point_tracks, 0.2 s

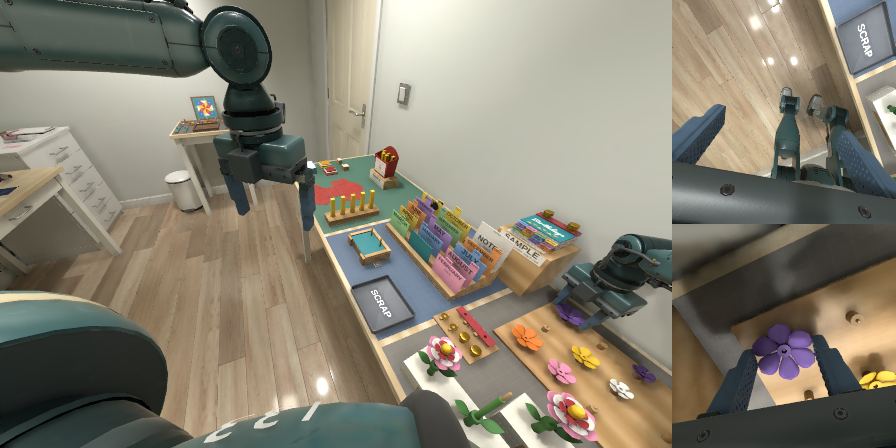R 580 218 550, 0 79 61, 19 60 -78, 55. L -99 -17 360, 0 79 62, 94 21 -26, 110. Base. Camera 550, 0 -79 -62
0: (607.8, 280.8, 0.476)
1: (556.7, 298.5, 0.579)
2: (587.6, 326.3, 0.521)
10: (257.2, 136.2, 0.286)
11: (310.1, 221.0, 0.343)
12: (239.7, 205.1, 0.378)
base: (0.000, 0.000, 0.000)

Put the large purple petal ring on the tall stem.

0: (607.9, 280.7, 0.476)
1: (557.3, 298.9, 0.578)
2: (587.0, 325.6, 0.522)
10: (257.2, 136.4, 0.286)
11: (310.1, 221.1, 0.343)
12: (239.8, 205.2, 0.378)
